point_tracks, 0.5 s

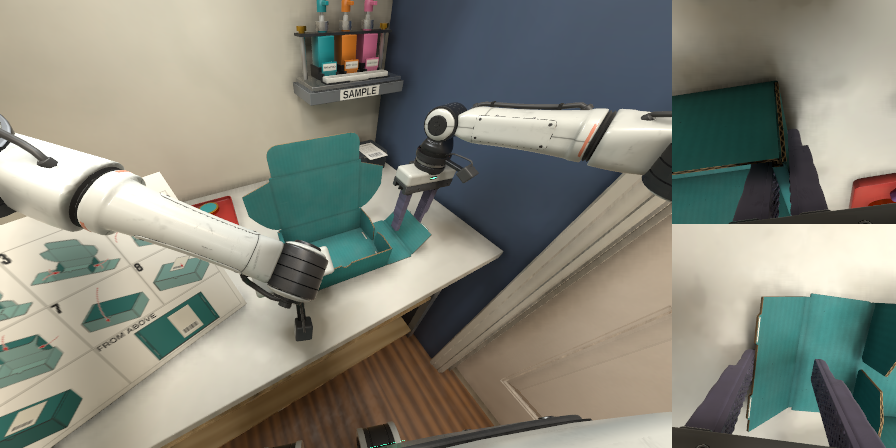R 189 -5 600, -7 73 68, -92 21 -32, 57. L -105 108 520, -23 19 95, -92 27 -27, 9. Base. Head -9 45. Camera 468, 0 -71 -70
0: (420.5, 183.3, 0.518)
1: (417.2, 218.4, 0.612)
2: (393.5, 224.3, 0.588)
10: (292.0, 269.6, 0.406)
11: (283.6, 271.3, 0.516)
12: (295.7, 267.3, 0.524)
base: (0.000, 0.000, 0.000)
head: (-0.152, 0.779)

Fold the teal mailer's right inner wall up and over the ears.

0: (410.7, 184.1, 0.507)
1: (411.8, 218.2, 0.602)
2: (387.3, 225.7, 0.582)
10: (292.7, 271.5, 0.411)
11: (284.9, 272.6, 0.522)
12: (295.7, 268.9, 0.529)
